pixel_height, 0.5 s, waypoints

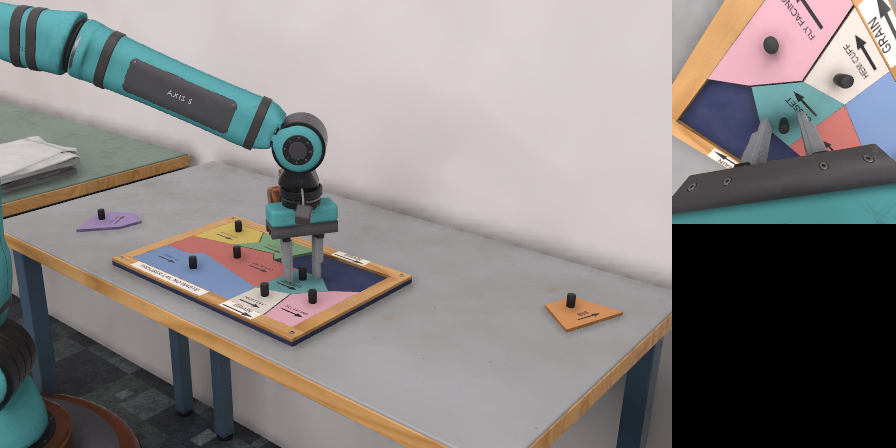R -58 557 1236, 0 100 0, -95 0 -31, 38. Camera 586, 0 36 93, 100 0 0

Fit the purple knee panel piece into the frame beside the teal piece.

R279243066
